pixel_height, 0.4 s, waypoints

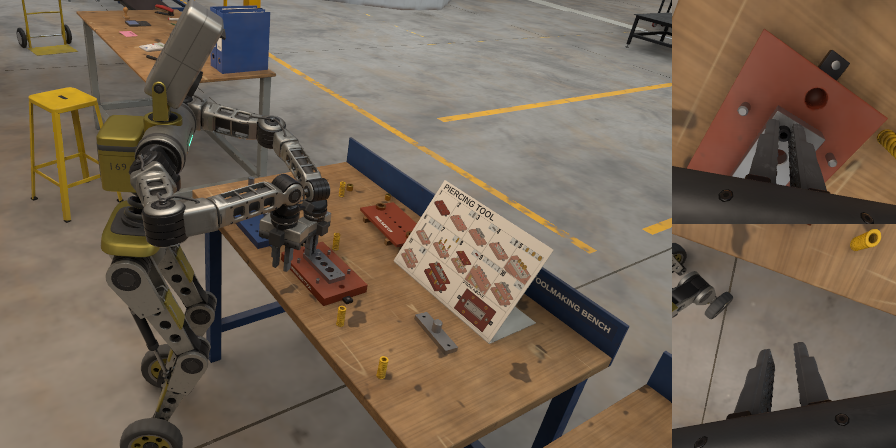R -49 840 1183, 0 100 0, 91 0 -42, 21. L 23 974 1455, -1 100 1, 60 0 80, 11. Base. Camera 1032, 5 51 86, 99 -10 0

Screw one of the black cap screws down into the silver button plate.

R281263192 L310249057500472499510 B500500500
